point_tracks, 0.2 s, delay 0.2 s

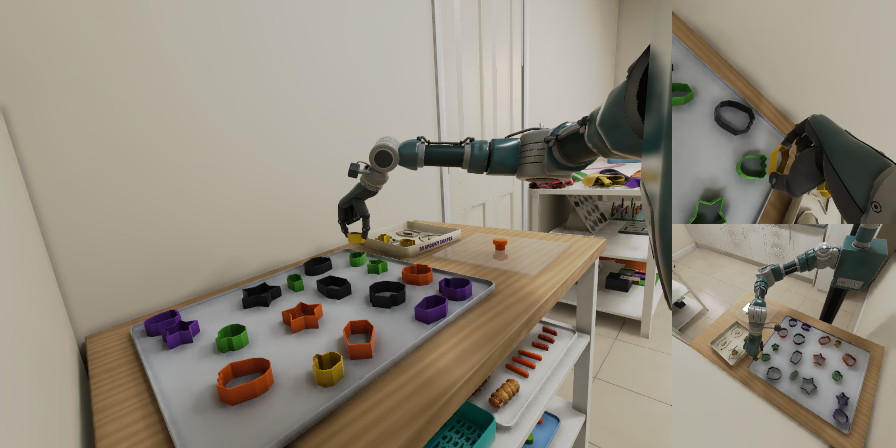R 50 25 844, 11 97 20, -74 -5 67, 26, tips 15 18 124, 16 73 126, 6 45 63, -10 42 56, -22 41 51. Base. Camera 1147, -12 -97 -21
0: (349.4, 187.0, 0.820)
1: (361.1, 233.0, 0.829)
2: (347.4, 231.7, 0.860)
3: (0.015, 0.018, 0.124)
4: (0.016, 0.073, 0.126)
5: (0.006, 0.045, 0.063)
6: (-0.010, 0.042, 0.056)
7: (-0.022, 0.041, 0.051)
base: (0.000, 0.000, 0.000)

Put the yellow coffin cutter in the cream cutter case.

0: (377.0, 180.3, 0.906)
1: (384.4, 222.0, 0.920)
2: (376.8, 221.0, 0.944)
3: (0.016, 0.029, 0.123)
4: (0.016, 0.061, 0.123)
6: (-0.011, 0.042, 0.056)
7: (-0.021, 0.041, 0.051)
